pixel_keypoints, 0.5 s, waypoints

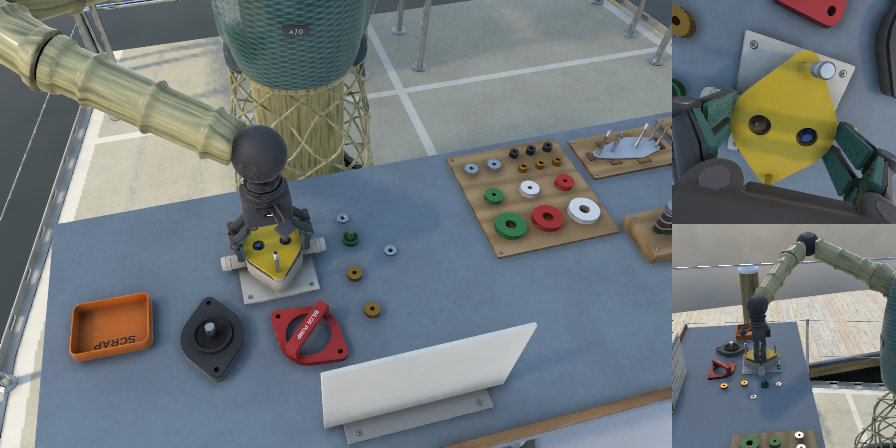R -117 37 1020, 0 62 78, -97 18 -15, 106. Base. Camera 879, 0 -62 -78

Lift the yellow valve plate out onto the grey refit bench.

R429455486466512487403529488 B500500500
